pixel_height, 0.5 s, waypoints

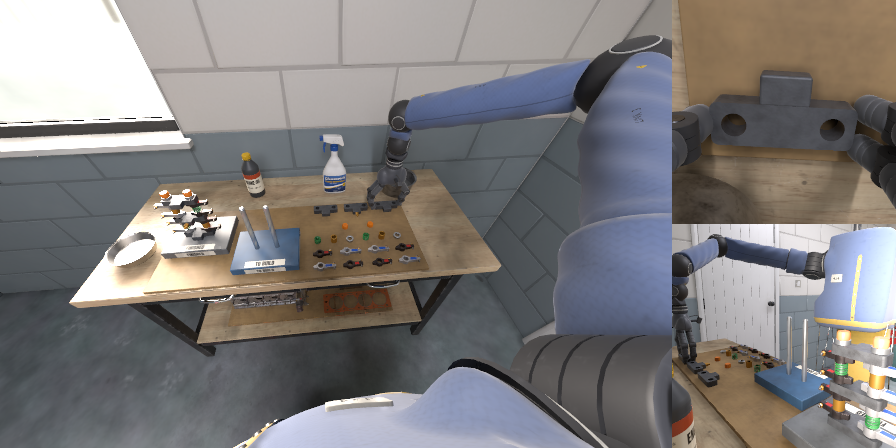R 210 619 731, -1 100 0, -100 -1 -10, 95, tips 0 -59 177, 15 58 178, -15 58 178. Base. Head -15 45. Camera 656, 0 72 70, 100 0 0

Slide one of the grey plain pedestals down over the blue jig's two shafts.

R378191112500500500485t500516500i500487500m500487500 B500500500
